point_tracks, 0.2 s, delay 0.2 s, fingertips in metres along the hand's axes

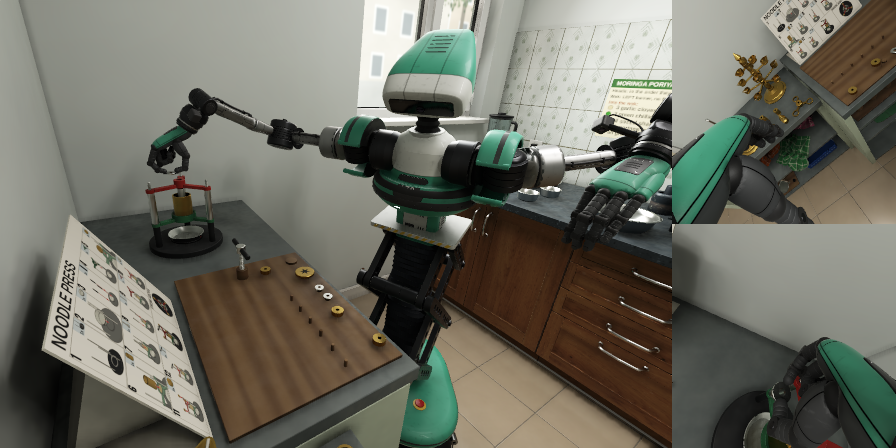R -466 -140 950, -4 92 39, -95 8 -30, 10, tips 18 29 107, 18 63 108, 6 45 63, -11 42 56, -22 41 51. L 436 16 571, -5 92 39, 90 -12 42, 96, tips 15 12 123, 21 -106 124, 4 -106 125, -13 -107 122, -28 -104 102. Base. Camera 539, 5 -92 -39
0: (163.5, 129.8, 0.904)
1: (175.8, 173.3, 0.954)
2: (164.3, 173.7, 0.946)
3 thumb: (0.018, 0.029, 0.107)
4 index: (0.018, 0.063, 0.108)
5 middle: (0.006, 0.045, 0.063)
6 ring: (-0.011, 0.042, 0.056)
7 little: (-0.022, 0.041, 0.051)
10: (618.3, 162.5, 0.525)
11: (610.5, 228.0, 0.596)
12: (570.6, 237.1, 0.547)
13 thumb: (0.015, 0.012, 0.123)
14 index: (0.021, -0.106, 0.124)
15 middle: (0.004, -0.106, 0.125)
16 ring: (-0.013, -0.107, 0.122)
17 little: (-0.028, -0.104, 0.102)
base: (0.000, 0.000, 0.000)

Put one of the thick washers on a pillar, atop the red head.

0: (142.7, 118.6, 0.920)
1: (153.3, 162.1, 0.967)
2: (146.2, 161.8, 0.967)
3 thumb: (0.018, 0.035, 0.104)
4 index: (0.019, 0.055, 0.104)
6 ring: (-0.011, 0.043, 0.055)
7 little: (-0.021, 0.041, 0.051)
10: (618.4, 162.6, 0.525)
11: (610.6, 228.1, 0.596)
12: (570.6, 237.2, 0.547)
